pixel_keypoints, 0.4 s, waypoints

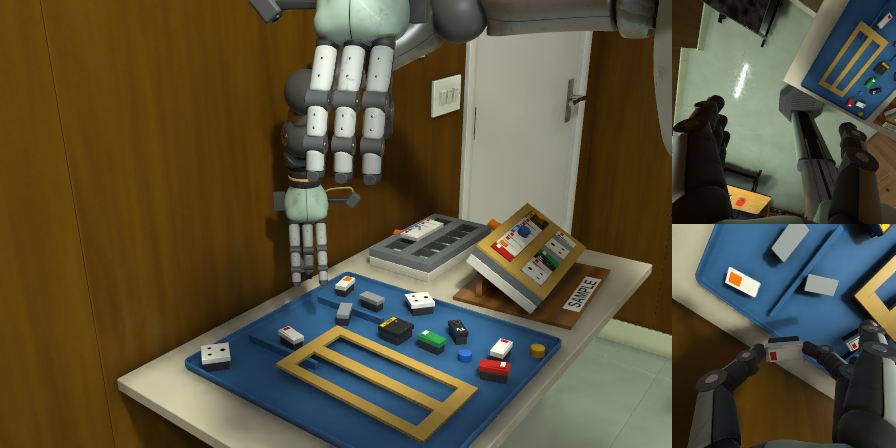R -52 66 1236, 1 94 35, 8 35 -93, 39, tips 0 -29 144, 23 87 141, 0 27 146, -23 86 142. L 26 -73 596, 2 94 35, 28 -35 90, 126, tips 0 76 145, 23 -74 147, 0 -74 147, -23 -74 147. Base. Camera 598, -2 -94 -35

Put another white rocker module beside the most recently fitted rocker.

R508431558504514548513525563t500520494i500495503m500471490r500499500 L527162499545349499506407499 B500500500
